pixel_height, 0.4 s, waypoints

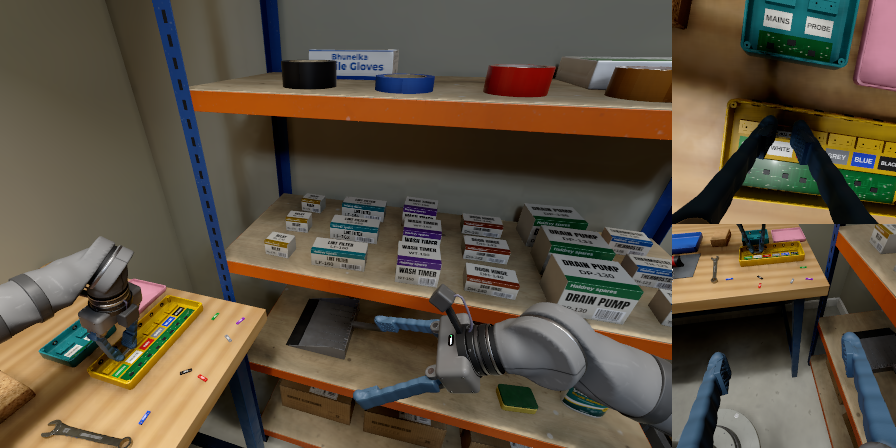R 64 450 335, -78 54 33, 32 -11 94, 124. L -466 576 453, -24 97 7, 28 0 96, 16. Camera 602, 0 50 87, 100 0 0

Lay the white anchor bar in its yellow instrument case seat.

R373357152 L122347025500500500515
